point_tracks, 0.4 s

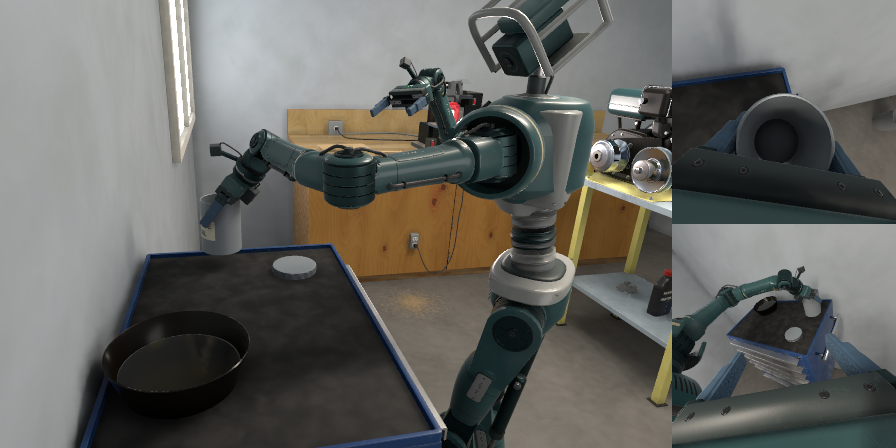R 150 -301 1285, -60 57 -55, -74 -13 66, 110. L -276 -22 1107, -63 68 38, 20 -32 92, 89. Camera 483, 3 -94 -34
0: (414.3, 91.3, 1.351)
1: (411.7, 109.8, 1.242)
2: (372.1, 110.8, 1.328)
10: (243.7, 175.8, 1.061)
11: (224.7, 206.5, 1.157)
12: (204.0, 221.1, 1.056)

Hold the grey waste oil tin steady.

0: (396.5, 124.7, 1.348)
1: (386.6, 143.3, 1.238)
2: (351.1, 139.4, 1.330)
10: (278.2, 167.7, 1.127)
11: (259.8, 197.7, 1.222)
12: (241.9, 208.2, 1.138)
